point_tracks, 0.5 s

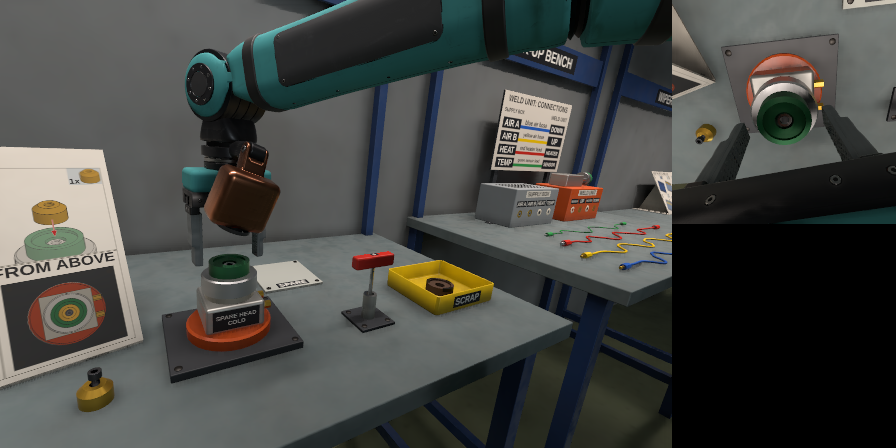R -158 41 488, -7 97 24, 79 -9 61, 78. Camera 306, 7 -97 -24
0: (227.5, 168.6, 0.459)
1: (193.1, 255.7, 0.458)
2: (259.1, 246.2, 0.518)

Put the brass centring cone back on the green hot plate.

0: (178.3, 121.2, 0.390)
1: (138.7, 224.7, 0.385)
2: (219.7, 216.0, 0.453)
